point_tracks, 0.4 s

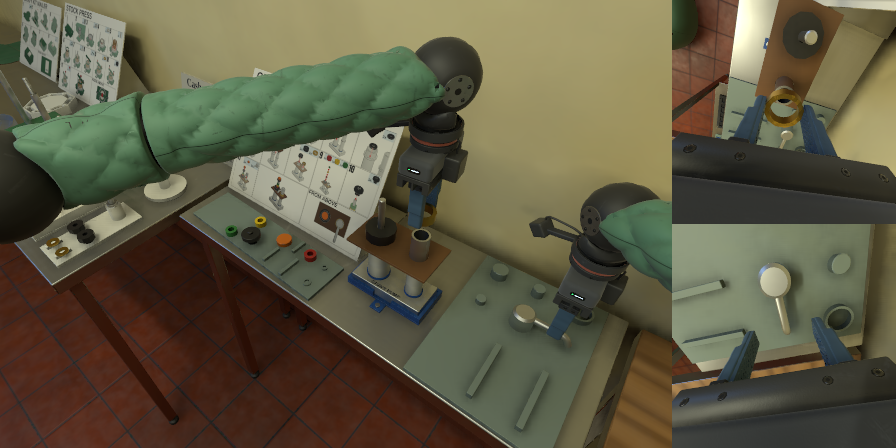R 363 145 650, 3 74 67, 63 -54 56, 65. L 134 -21 626, 3 74 68, 56 -57 60, 42. Base. Camera 637, -3 -74 -68
0: (592.4, 263.8, 0.569)
1: (553.9, 332.3, 0.627)
2: (571.2, 297.2, 0.674)
10: (432.5, 140.8, 0.545)
11: (430.6, 198.3, 0.644)
12: (413.1, 220.5, 0.607)
base: (0.000, 0.000, 0.000)

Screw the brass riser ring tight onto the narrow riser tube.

0: (591.5, 263.1, 0.569)
1: (553.2, 331.8, 0.627)
2: (570.4, 296.7, 0.674)
10: (432.3, 151.8, 0.556)
11: (429.6, 207.9, 0.653)
12: (415.2, 227.7, 0.620)
